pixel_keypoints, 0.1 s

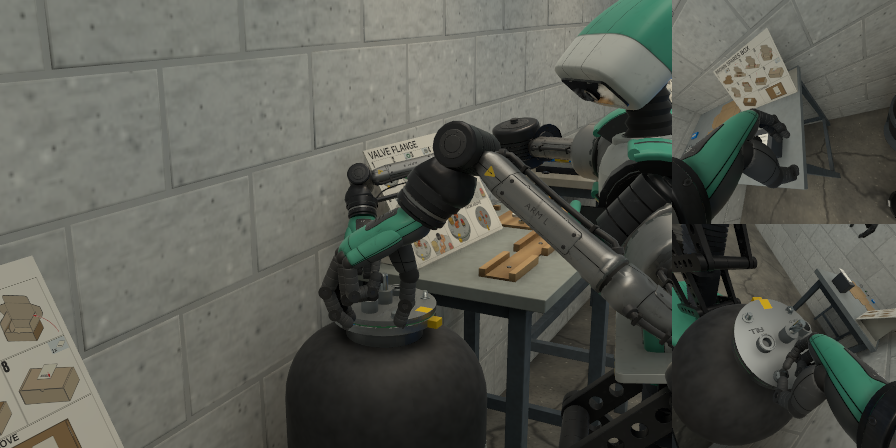R 75 122 1608, 4 96 26, 0 26 -96, 5, tips 17 32 106, 18 60 108, 6 45 63, -10 43 56, -22 42 51. L 43 105 909, 4 96 26, 99 1 -17, 44, tips 15 -17 125, 24 -76 125, 6 -77 125, -10 -40 66, -22 -39 60. Base. Camera 567, -3 -97 -26

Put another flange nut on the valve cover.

R535503502537586499534591504t501506496i501492497m500500500r500500500l500500500 L534484501562636501511633500t500500500r500500500l500500499 B500500500
